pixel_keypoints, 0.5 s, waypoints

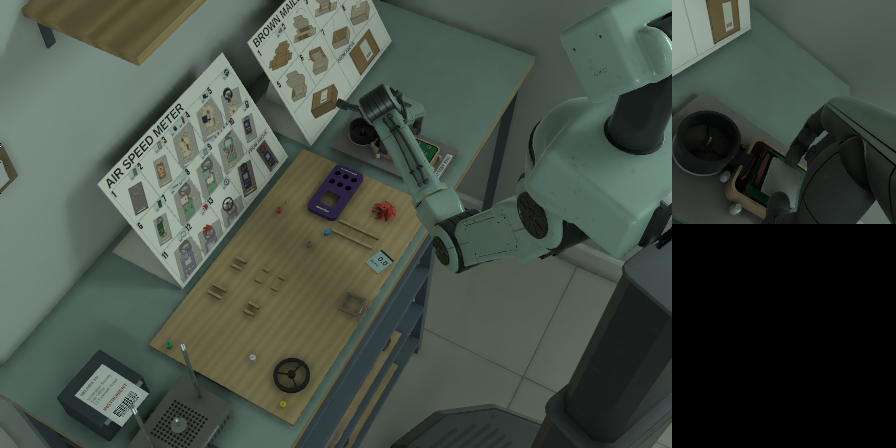R 138 -193 1936, 0 60 80, 53 -68 50, 20, tips 23 29 129, 23 82 131, 8 54 75, -14 52 68. Base. Camera 2288, -1 -59 -81

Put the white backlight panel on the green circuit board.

R563318503557377506562366501t501506498i501494498m500500500r500500500 B500500500
